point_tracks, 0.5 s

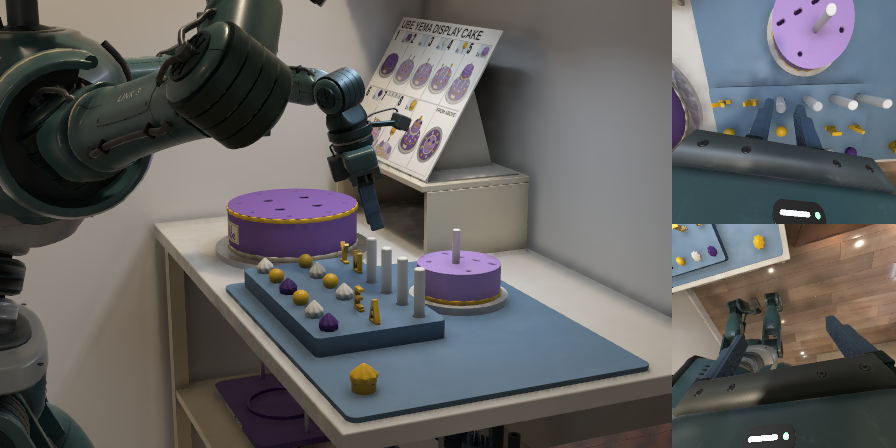R -101 -117 1161, 1 97 26, 36 24 -90, 110. L 60 -8 1664, 26 92 28, 13 26 -96, 30. Base. Camera 557, -1 -97 -26
0: (239.5, 3.8, 1.130)
1: (227.0, 107.6, 1.220)
2: (260.5, 124.8, 1.102)
10: (353.3, 145.5, 1.631)
11: (375.6, 221.8, 1.641)
12: (370.6, 213.9, 1.688)
base: (0.000, 0.000, 0.000)

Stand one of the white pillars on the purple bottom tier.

0: (239.6, 3.9, 1.131)
1: (227.1, 107.8, 1.220)
2: (260.6, 125.0, 1.102)
10: (351.1, 171.5, 1.642)
11: (373.3, 247.2, 1.652)
12: (368.0, 238.6, 1.700)
